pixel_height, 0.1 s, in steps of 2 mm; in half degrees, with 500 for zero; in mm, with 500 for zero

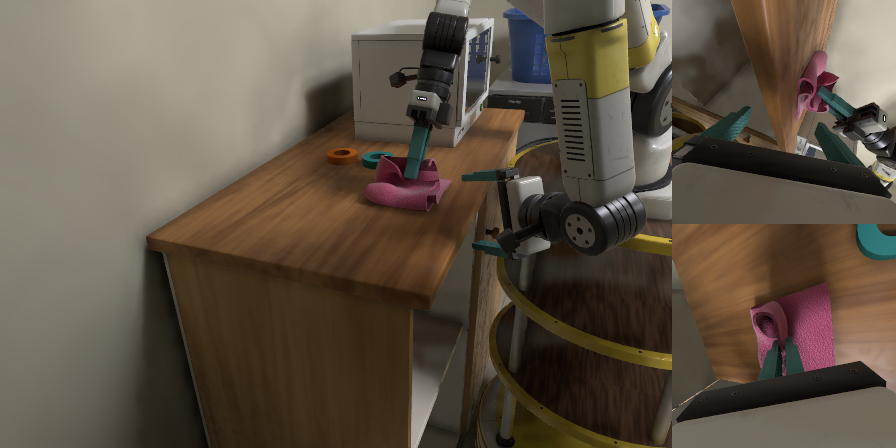R 127 352 907, -27 90 -35, 35 43 83, 8. L 224 388 798, -36 34 87, -13 -94 31, 110. Camera 1306, -2 45 89, 100 5 0

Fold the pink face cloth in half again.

R412168481500500500499 L475210459
